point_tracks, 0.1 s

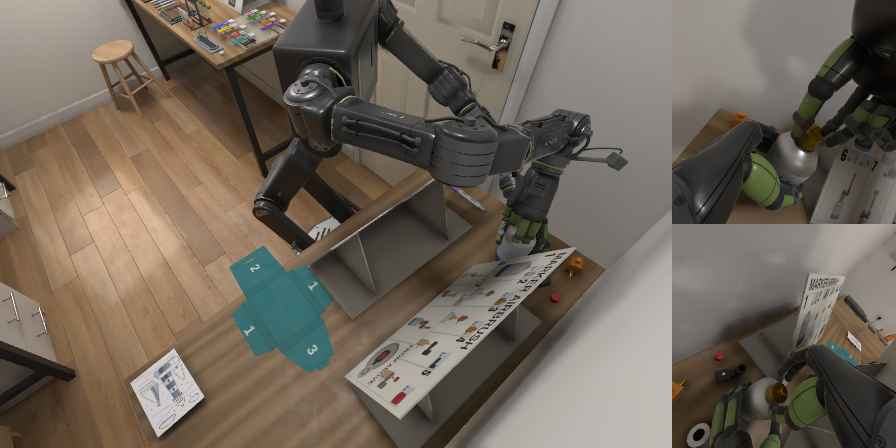R 419 11 794, 10 59 80, -55 71 -45, 39, tips 15 19 124, 24 73 125, 7 73 125, -10 40 62, -22 39 57. L 430 54 857, -49 87 -7, -81 -42 40, 59, tips 15 -10 124, 21 -83 125, 4 -85 125, -12 -84 121, -28 -80 109. Base. Camera 825, -9 -59 -80
0: (543.9, 192.2, 0.698)
1: (528.3, 218.6, 0.808)
2: (520.1, 237.6, 0.781)
3: (0.015, 0.019, 0.124)
4: (0.024, 0.073, 0.125)
5: (0.007, 0.073, 0.125)
6: (-0.010, 0.040, 0.062)
7: (-0.022, 0.039, 0.057)
10: (537.4, 201.9, 0.864)
11: (498.4, 238.2, 0.872)
12: (531.8, 253.0, 0.841)
13: (0.015, -0.010, 0.124)
14: (0.021, -0.083, 0.125)
15: (0.004, -0.085, 0.125)
16: (-0.012, -0.084, 0.121)
17: (-0.028, -0.080, 0.109)
base: (0.000, 0.000, 0.000)

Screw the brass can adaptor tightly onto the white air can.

0: (544.5, 192.3, 0.697)
1: (525.3, 217.7, 0.809)
2: (523.8, 238.7, 0.778)
3: (0.015, 0.020, 0.124)
6: (-0.010, 0.039, 0.065)
7: (-0.021, 0.039, 0.059)
10: (537.4, 202.0, 0.864)
11: (501.5, 239.6, 0.869)
12: (528.6, 251.6, 0.844)
13: (0.016, -0.031, 0.121)
14: (0.021, -0.072, 0.124)
15: (0.004, -0.079, 0.124)
16: (-0.013, -0.081, 0.121)
